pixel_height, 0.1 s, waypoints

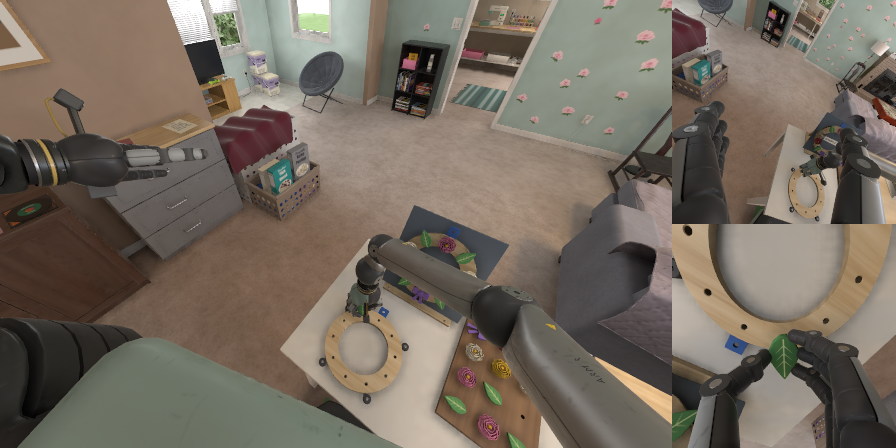R 92 789 341, 0 100 -1, -100 0 -1, 27, tips 0 -23 144, 23 13 146, 0 22 146, -23 14 146. L -302 244 392, 49 43 76, 86 -34 -37, 126, tips 0 76 145, 23 -74 147, 0 -74 147, -23 -74 147. Base. Camera 861, 0 73 68, 100 0 0

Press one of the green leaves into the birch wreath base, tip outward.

R362307066501499502486t500531485i500483492m500482493r500483493 L173157616500500500500 B500500500
